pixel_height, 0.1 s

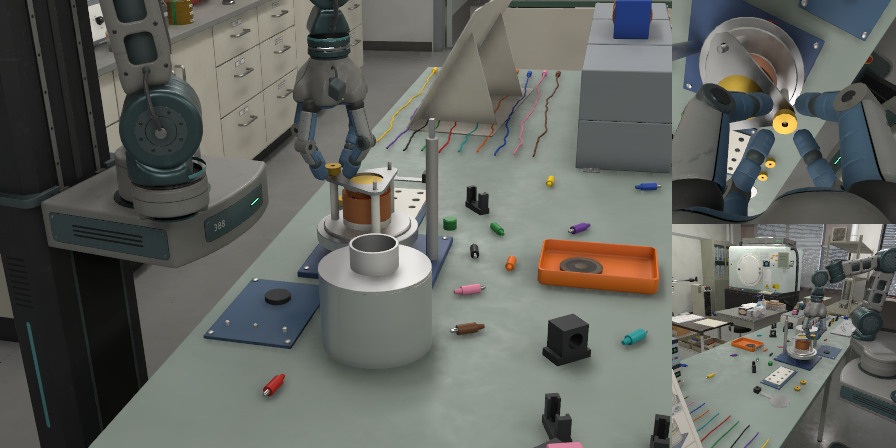R -21 417 1231, -1 100 0, -78 0 63, 37, tips 0 -28 157, 28 0 157, 0 28 157, -28 0 157. Base. Camera 567, -2 39 92, 100 4 0

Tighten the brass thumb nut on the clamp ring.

R332162150499460499476t500512500i489500500m500488500r511500500 B500500500
